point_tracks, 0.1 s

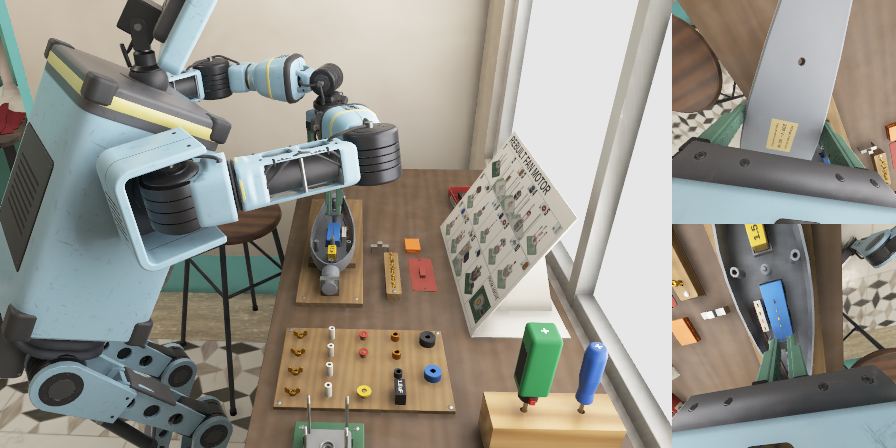R -5 -36 1359, 0 88 48, -100 -2 3, 11. L -24 -180 1507, 0 87 50, 73 34 -59, 100. Base. Camera 716, 0 -87 -49
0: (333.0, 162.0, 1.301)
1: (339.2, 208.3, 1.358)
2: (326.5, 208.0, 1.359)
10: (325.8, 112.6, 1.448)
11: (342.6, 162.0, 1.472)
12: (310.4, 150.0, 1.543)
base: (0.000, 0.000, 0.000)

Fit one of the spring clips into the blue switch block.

0: (332.6, 166.4, 1.306)
1: (336.6, 212.2, 1.364)
2: (328.4, 212.0, 1.364)
10: (325.9, 112.7, 1.448)
11: (341.3, 161.6, 1.475)
12: (311.7, 150.6, 1.540)
